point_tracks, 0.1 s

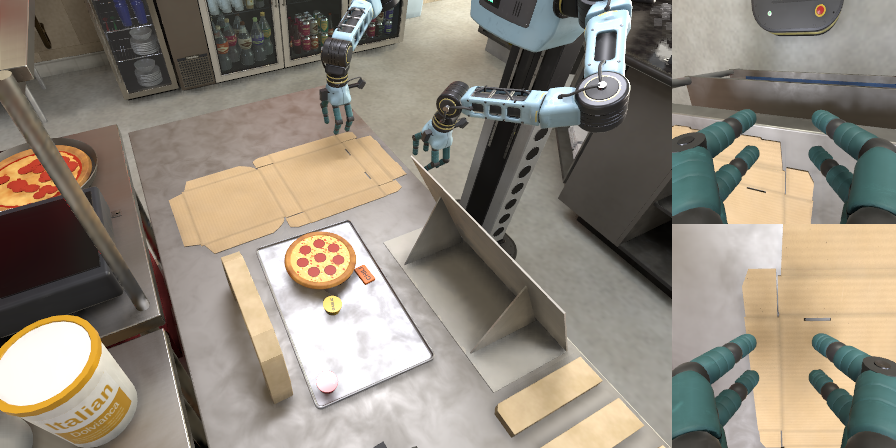R 3 -307 1271, -1 68 73, 45 66 -61, 46, tips 19 -31 131, 19 31 131, -19 31 131, -19 -31 131. L 261 -191 1197, -11 50 86, 43 81 -41, 46, tips 19 31 131, 19 -31 131, -19 -31 131, -19 31 131. Base. Camera 811, 0 -68 -73
0: (336.1, 86.1, 1.183)
1: (331.0, 116.9, 1.291)
2: (340.8, 128.0, 1.251)
3: (0.019, -0.031, 0.131)
4: (0.019, 0.031, 0.131)
5: (-0.019, 0.031, 0.131)
6: (-0.019, -0.031, 0.131)
10: (439.5, 127.4, 1.094)
11: (431.8, 165.0, 1.183)
12: (419.9, 148.0, 1.210)
13: (0.019, 0.031, 0.131)
14: (0.019, -0.031, 0.131)
15: (-0.019, -0.031, 0.131)
16: (-0.019, 0.031, 0.131)
base: (0.000, 0.000, 0.000)

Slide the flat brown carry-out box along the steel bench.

0: (338.3, 89.4, 1.188)
1: (331.5, 119.7, 1.295)
2: (341.3, 131.1, 1.256)
4: (0.019, 0.031, 0.130)
5: (-0.019, 0.032, 0.130)
6: (-0.019, -0.031, 0.130)
10: (427.4, 128.4, 1.095)
11: (420.9, 167.7, 1.178)
12: (408.9, 151.6, 1.209)
13: (0.019, 0.031, 0.132)
